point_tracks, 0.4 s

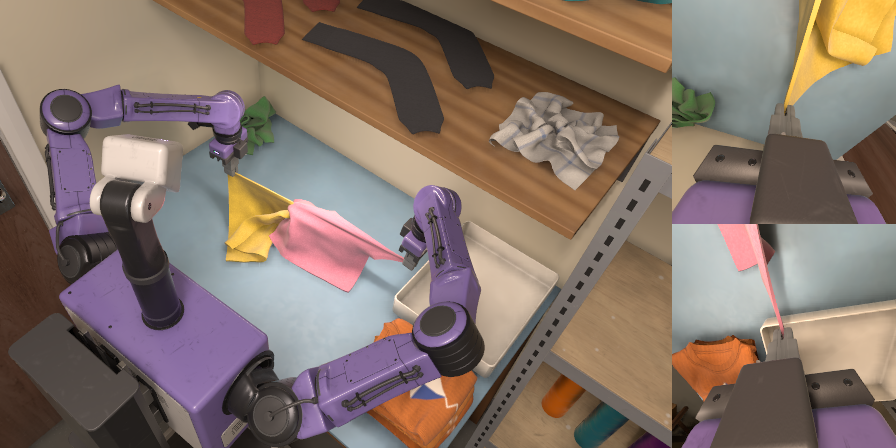R 171 87 1307, -15 58 80, 63 -57 53, 2. L -271 -141 1482, -9 58 81, -49 68 -54, 3. Base. Camera 1189, 4 -64 -76
0: (424.2, 230.8, 1.211)
1: (407.0, 263.9, 1.301)
2: (412.5, 258.0, 1.313)
10: (227.1, 135.6, 1.385)
11: (227.5, 171.1, 1.476)
12: (232.7, 165.6, 1.488)
base: (0.000, 0.000, 0.000)

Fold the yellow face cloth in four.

0: (419.3, 227.5, 1.219)
1: (406.4, 262.7, 1.307)
2: (411.8, 256.9, 1.319)
10: (235.6, 141.8, 1.383)
11: (233.0, 175.3, 1.476)
12: (237.9, 170.6, 1.487)
base: (0.000, 0.000, -0.001)
